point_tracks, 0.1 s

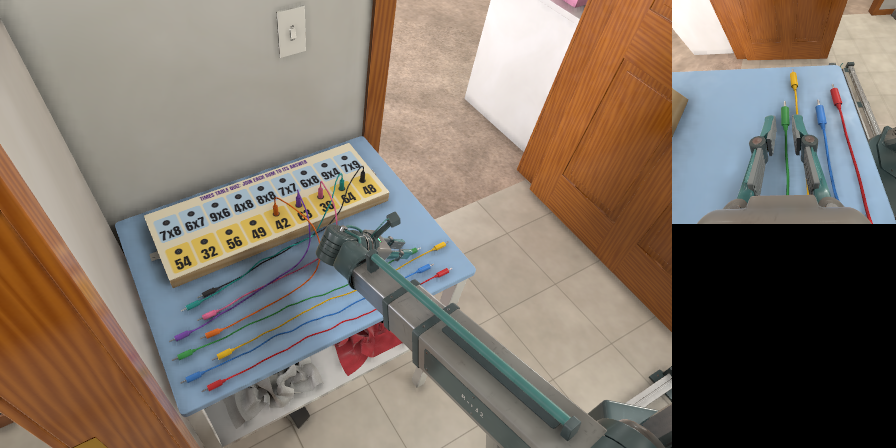R 160 61 1231, 70 7 71, 48 69 -54, 21. Base. Camera 1030, 2 -63 -78
0: (368.4, 246.4, 1.146)
1: (396.2, 242.1, 1.242)
2: (405.4, 254.1, 1.220)
base: (0.000, 0.000, 0.000)

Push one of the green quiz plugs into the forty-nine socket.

0: (374.6, 246.6, 1.163)
1: (401.6, 242.3, 1.259)
2: (410.7, 254.2, 1.237)
